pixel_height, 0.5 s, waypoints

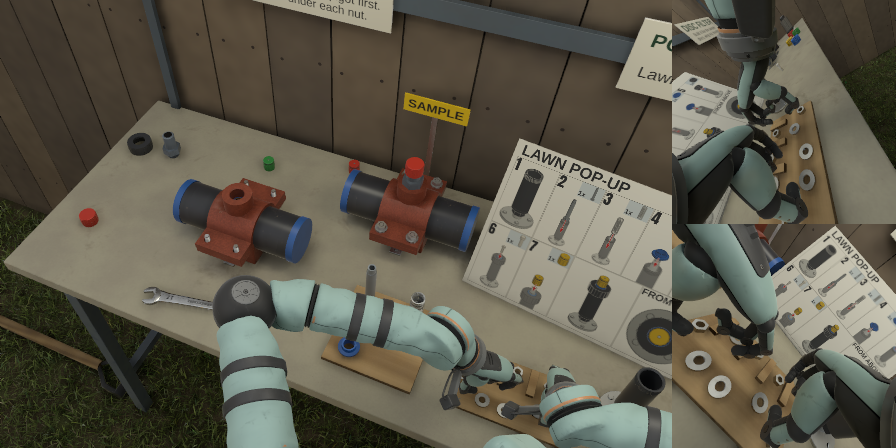R 339 969 414, 0 100 0, 39 0 92, 21, tips 13 16 91, 14 63 92, 5 37 62. L 246 969 436, 0 100 0, -99 0 -12, 22, tips 13 -15 90, 14 -64 91, 5 -36 62. Base. Camera 1018, 0 77 63, 100 1 0

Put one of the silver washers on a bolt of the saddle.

R537412007499500500501t500500500i499500501m500500500 L482399007500500500499t500500500i500500500m500500499 B500500500
